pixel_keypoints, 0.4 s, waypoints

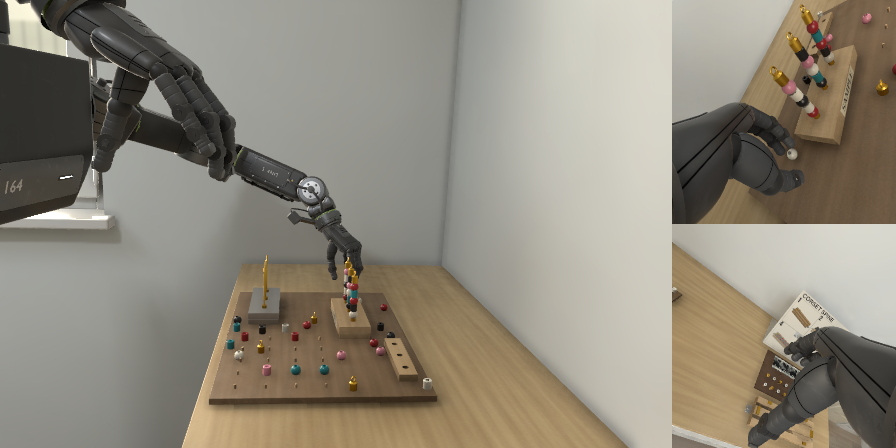R -137 -48 416, -4 98 19, 100 5 -8, 81, tips 13 -10 103, 18 89 104, 3 90 105, -11 90 102, -24 88 86. L 13 118 1172, -4 98 19, -81 -14 56, 25, tips 13 -20 105, 20 -58 106, 5 -58 105, -8 -34 56, -18 -33 50. Base. Camera 416, 3 -98 -20

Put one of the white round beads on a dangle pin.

R322168499t500500500 L524518497514593498530599498t500500500i500500500m500500500l500500500 B500500500
